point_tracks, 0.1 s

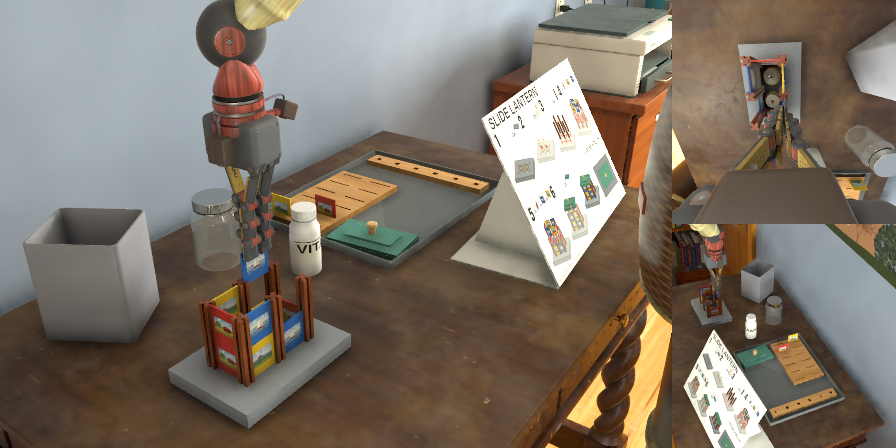R -112 24 965, 4 89 45, -79 -25 56, 2. Base. Camera 629, -3 -89 -45
0: (243.3, 158.2, 0.911)
1: (257.8, 243.3, 0.959)
2: (246.0, 239.0, 0.972)
base: (0.000, 0.000, 0.000)

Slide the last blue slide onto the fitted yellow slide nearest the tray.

0: (244.5, 163.0, 0.915)
1: (258.3, 247.4, 0.963)
2: (247.6, 243.5, 0.974)
